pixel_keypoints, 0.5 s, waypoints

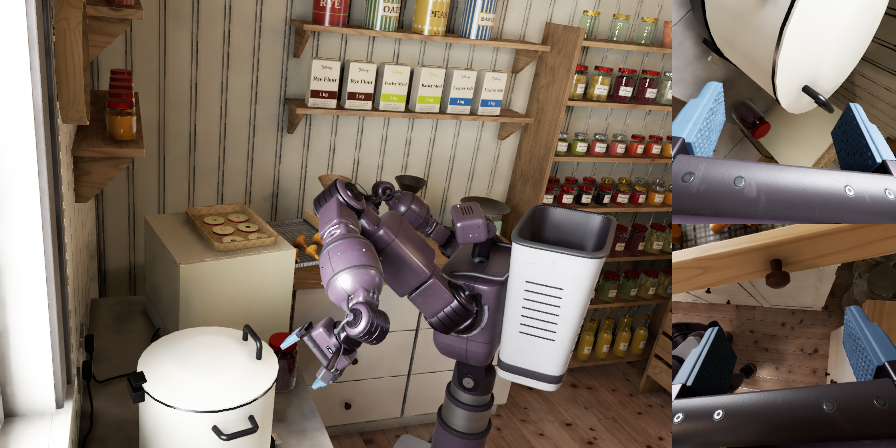R 50 3 2191, -69 71 -12, -51 -37 78, 94. L -64 282 1263, -71 52 47, -61 -79 -5, 94. Camera 1999, 11 -92 -37

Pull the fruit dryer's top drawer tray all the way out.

R543455502528499502512481502 L510665500451670500485735500
